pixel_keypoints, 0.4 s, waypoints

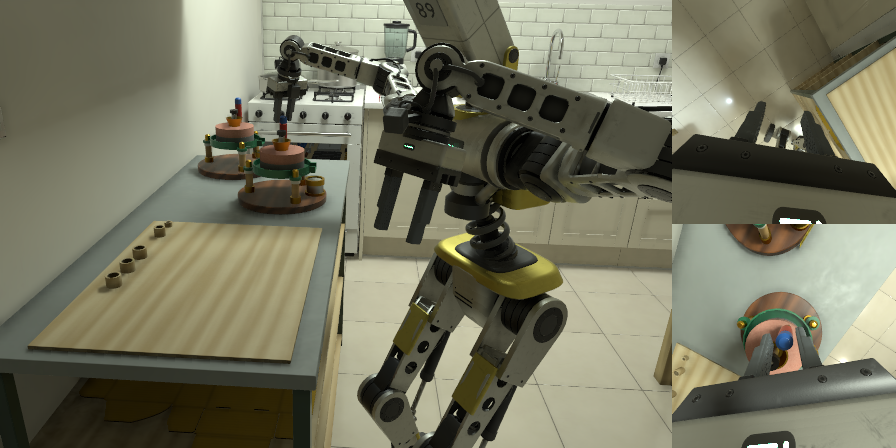R -159 -320 1694, -18 82 54, 77 -22 60, 33. L 83 5 754, -26 95 17, -63 -30 71, 50. Base. Camera 575, 2 -93 -37

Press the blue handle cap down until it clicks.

R452275497439334497453331497 L586373501543492500580516500 B500500500
